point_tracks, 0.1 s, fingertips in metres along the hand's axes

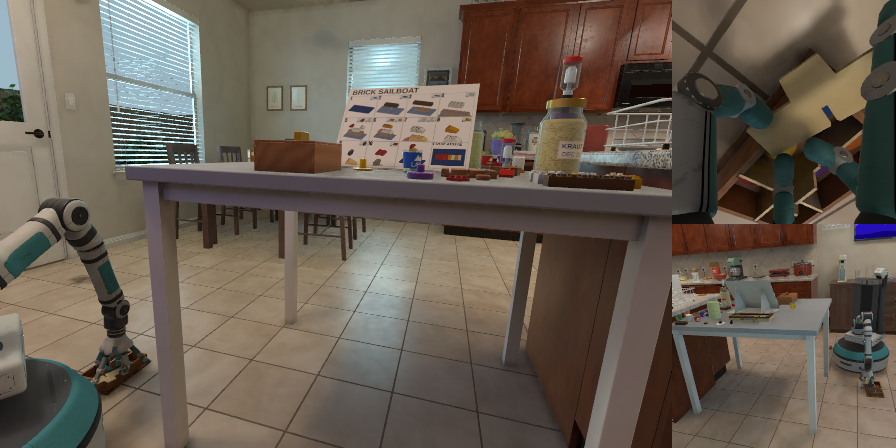R -826 557 1290, -8 99 15, -88 -14 46, 36, tips 0 -28 132, 100 -33 140, 15 20 132, -15 20 132, -101 -33 140. Base. Camera 888, 3 -98 -21
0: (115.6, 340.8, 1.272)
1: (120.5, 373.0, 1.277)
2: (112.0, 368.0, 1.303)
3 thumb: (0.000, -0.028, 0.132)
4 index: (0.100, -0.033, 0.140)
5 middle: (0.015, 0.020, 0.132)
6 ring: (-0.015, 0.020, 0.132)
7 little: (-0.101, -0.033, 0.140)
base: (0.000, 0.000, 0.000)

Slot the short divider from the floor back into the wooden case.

0: (115.8, 342.3, 1.273)
1: (119.6, 373.8, 1.281)
2: (113.3, 370.1, 1.301)
3 thumb: (0.000, -0.024, 0.130)
4 index: (0.101, -0.033, 0.139)
5 middle: (0.014, 0.018, 0.132)
6 ring: (-0.016, 0.017, 0.131)
7 little: (-0.102, -0.033, 0.139)
